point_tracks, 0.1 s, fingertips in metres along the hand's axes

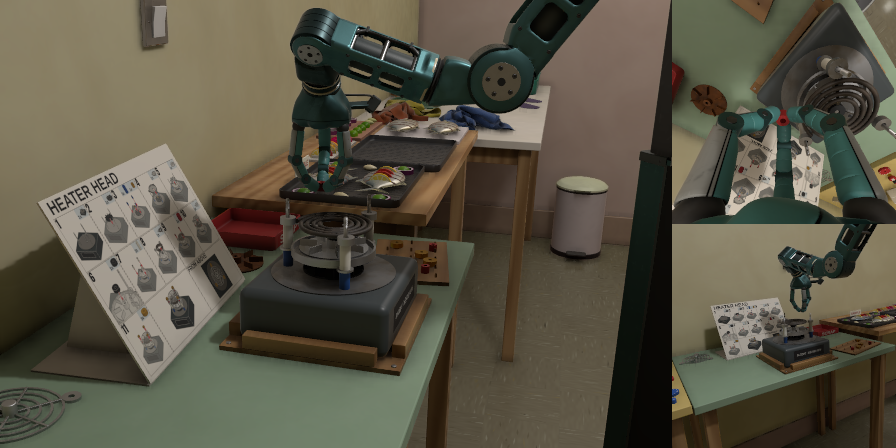R -23 -68 1242, -1 95 31, -9 30 -95, 10, tips 0 -14 152, 11 6 152, -11 6 152. Base. Camera 517, 1 -95 -30
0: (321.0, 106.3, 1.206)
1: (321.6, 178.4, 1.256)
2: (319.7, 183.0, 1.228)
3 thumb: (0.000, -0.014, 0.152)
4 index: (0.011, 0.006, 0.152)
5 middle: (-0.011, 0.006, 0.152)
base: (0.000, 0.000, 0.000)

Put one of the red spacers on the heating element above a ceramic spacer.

0: (300.8, 95.4, 1.163)
1: (301.8, 171.4, 1.209)
2: (300.2, 174.4, 1.190)
3 thumb: (0.000, -0.004, 0.147)
4 index: (-0.002, -0.001, 0.145)
5 middle: (0.000, -0.002, 0.145)
